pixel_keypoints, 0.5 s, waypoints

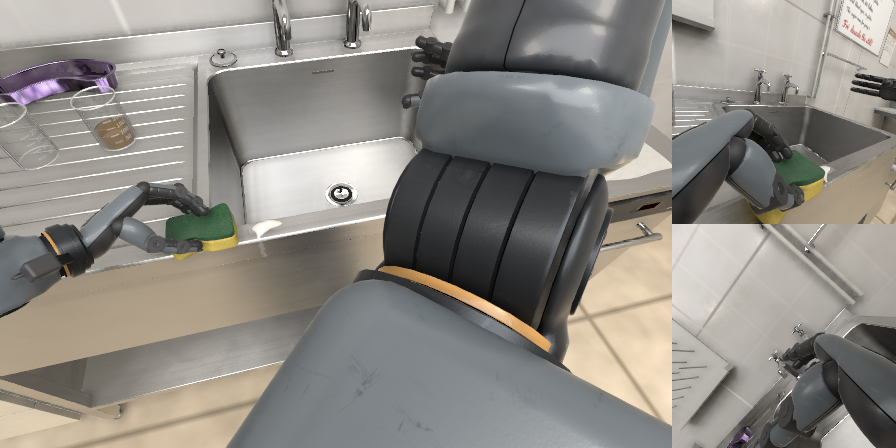R 113 -206 478, -97 -22 13, 25 -81 52, 96, tips 17 -13 122, 29 106 124, 6 107 125, -18 107 121. L -204 -1 503, 78 22 59, -1 94 -34, 37, tips 17 -15 124, 25 -66 124, 6 -71 125, -15 -70 122. Camera 450, 0 -60 -80

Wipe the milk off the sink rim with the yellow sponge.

R669297500 L283475544374523541376484529t500494500i500500500m500504498r500502500
